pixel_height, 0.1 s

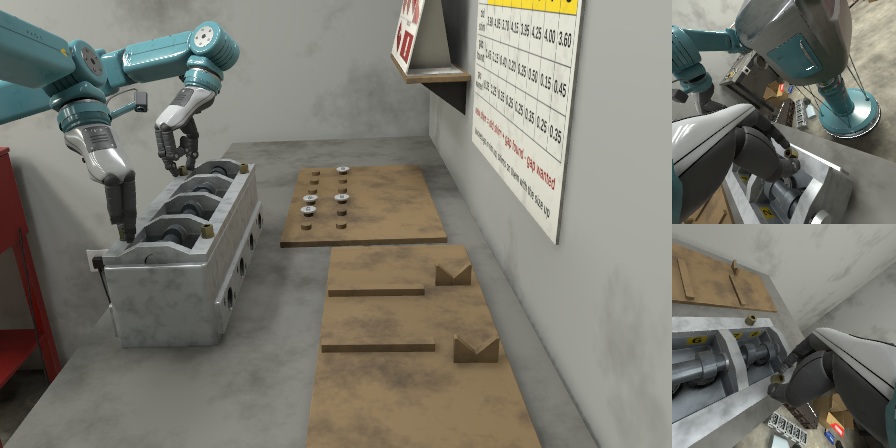R -292 283 712, 0 100 0, 50 0 -86, 10, tips 15 29 124, 15 64 125, 6 43 70. L -287 282 1000, 0 100 0, 52 0 86, 10, tips 16 -30 124, 15 -65 125, 7 -43 71. Base. Camera 430, -2 38 93, 100 4 0

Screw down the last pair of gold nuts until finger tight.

R124227147500459500501t500500500i499500500m499500503 L182165148500457500501t499501501i500500500m500500502 B500500500
